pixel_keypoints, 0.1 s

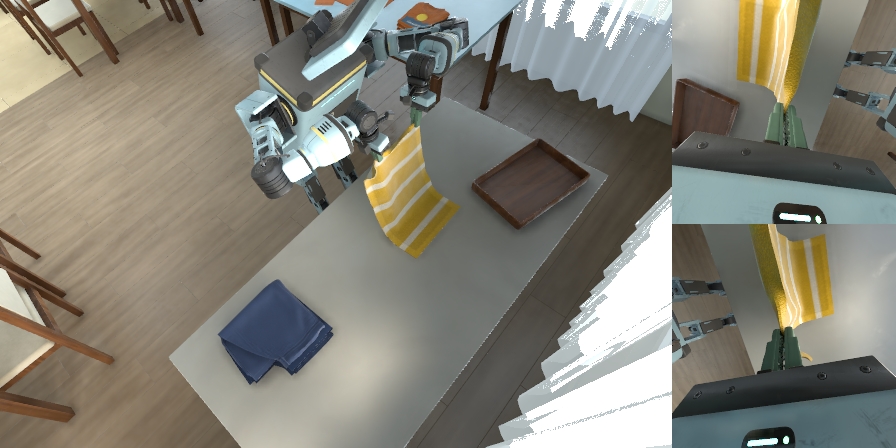R 138 -220 1357, 31 42 85, 71 49 -50, 4. L 273 -349 1418, 7 66 75, -71 -50 50, 4. Base. Camera 1404, -11 -53 -84

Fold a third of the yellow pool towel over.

R529369516532397519541403516 L577305515569346518577352516 B500500500
